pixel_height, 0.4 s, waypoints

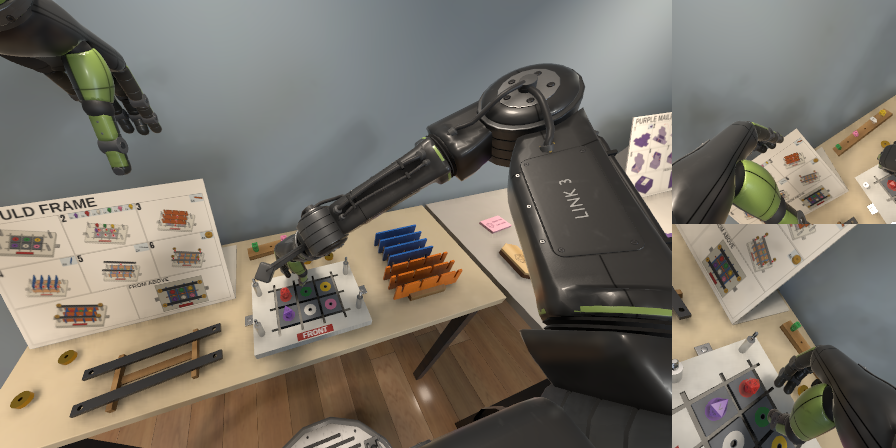R -93 459 322, 6 100 -4, -70 6 71, 26, tips 15 26 124, 24 67 126, 6 67 125, -10 40 66, -22 39 60. L -245 121 282, 0 100 0, 29 0 -96, 96, tips 15 12 123, 21 -106 124, 4 -106 125, -13 -107 122, -28 -104 102. Base. Camera 545, 0 68 74, 100 0 0

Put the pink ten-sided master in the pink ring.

R283230091501448505500t500500500i500501500r500500499l500500500 L136140424500500500500 B500500500
